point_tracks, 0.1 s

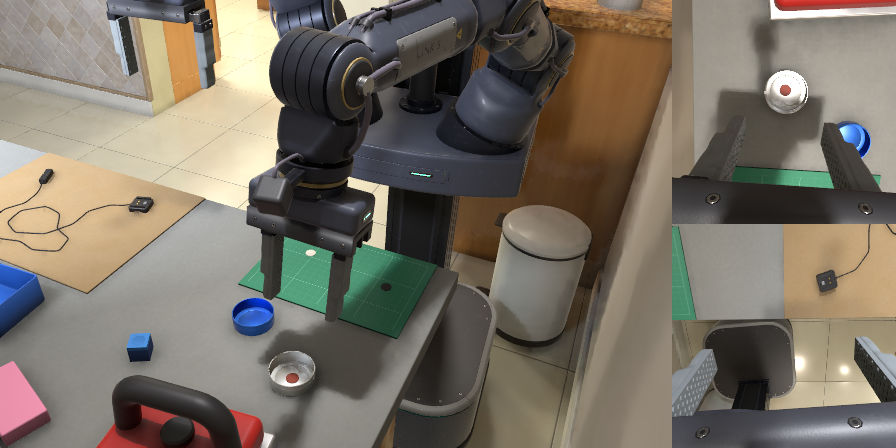R -221 -201 783, 0 82 57, -93 -21 30, 110. L -33 72 601, -10 89 44, -90 -27 34, 60. Camera 1356, 0 -82 -57
0: (150.5, -26.7, 0.714)
1: (209.4, 77.0, 0.763)
2: (125.9, 63.5, 0.803)
10: (311.4, 185.6, 0.547)
11: (267.6, 282.8, 0.614)
12: (337.5, 307.6, 0.587)

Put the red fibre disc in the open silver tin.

0: (150.7, -26.8, 0.714)
1: (209.4, 77.0, 0.763)
2: (125.9, 63.4, 0.803)
10: (316.8, 174.4, 0.550)
11: (272.8, 272.3, 0.617)
12: (342.6, 296.6, 0.589)
